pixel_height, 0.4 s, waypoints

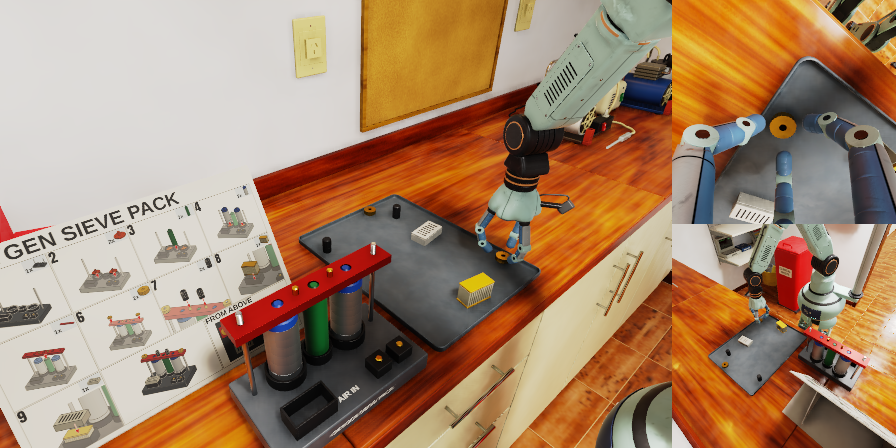R 340 532 704, 0 100 0, -73 0 -68, 43, tips 0 -30 147, 25 15 147, -25 15 147. Base. Camera 570, -1 55 83, 100 2 0

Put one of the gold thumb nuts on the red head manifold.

R499253029500500500501t500500500i500500500m500500500 B500500500
